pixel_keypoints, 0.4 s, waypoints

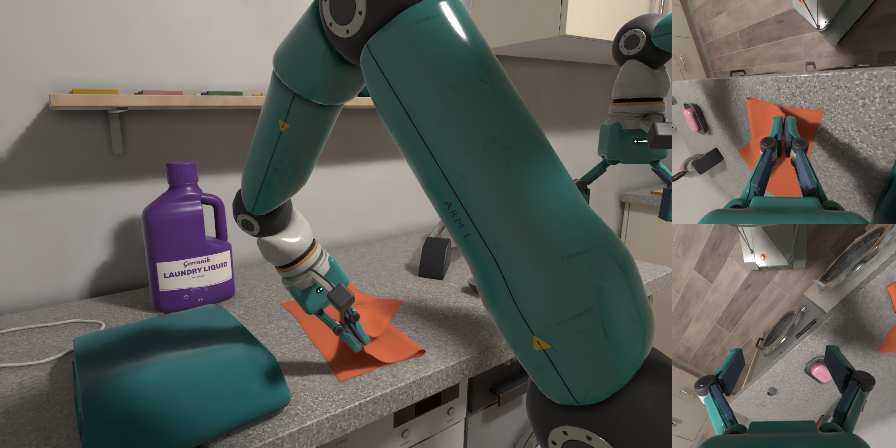R 406 -7 632, 2 97 22, -98 -3 22, 96. L 28 161 635, 50 77 39, -77 60 -20, 2. Camera 356, -2 -97 -22

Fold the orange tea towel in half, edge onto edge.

R794363500 L465611495506706496520686497
